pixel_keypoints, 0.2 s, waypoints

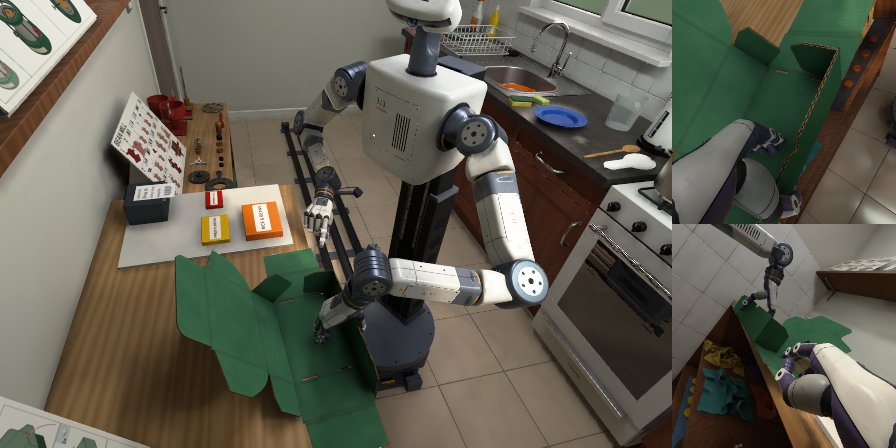R -48 56 1173, -15 99 3, -9 2 -100, 0, tips 33 78 95, 29 110 122, 5 40 64, -10 37 58, -22 37 54. L 25 248 912, 26 79 56, 94 -8 -33, 64, tips 13 -16 123, 21 -98 127, 3 -93 125, -12 -100 122, -28 -103 103. Base. Camera 1654, 5 -77 -64

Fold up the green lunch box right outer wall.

R497487510489545508487546508t500501500i499500500m500500500r500500500l500500500 L495609506528661503492660507t500500500i499493498m500500500r500500500l500499499 B500500500
